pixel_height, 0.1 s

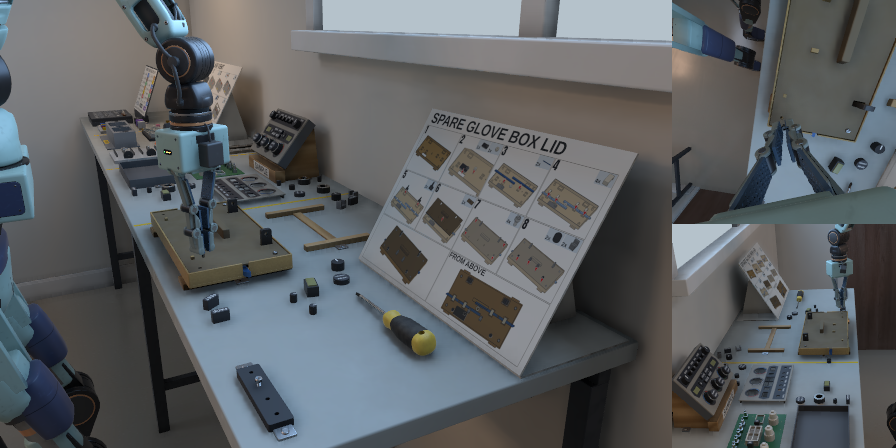R -221 337 892, 0 100 -1, 61 1 79, 7. Base. Camera 422, 0 33 94, 100 1 0

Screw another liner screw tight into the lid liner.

R201245074501499500493 B500500500
